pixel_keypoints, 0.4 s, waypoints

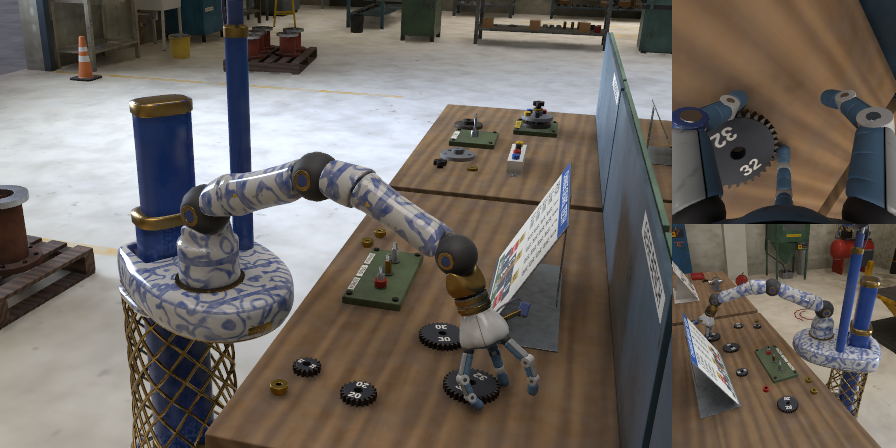R 294 290 1337, 34 94 6, -19 13 -97, 92, tips 0 -54 147, 47 27 147, -47 27 147. Base. Camera 1648, 1 -93 -37

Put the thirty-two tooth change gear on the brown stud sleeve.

R628637515645716513646744529t500502500i498499500m502499500 B500500500
